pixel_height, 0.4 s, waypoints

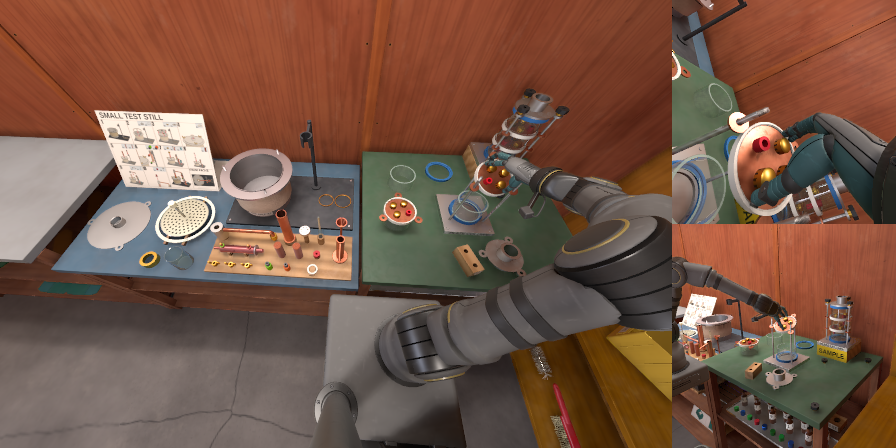R 456 457 456, 10 85 51, -44 -42 79, 80, tips 13 -7 104, 18 84 106, 4 86 106. Base. Camera 667, 0 84 54, 100 0 0

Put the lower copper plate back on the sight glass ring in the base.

R496175206500500500489t500508501i500498500m500496500 B500500500
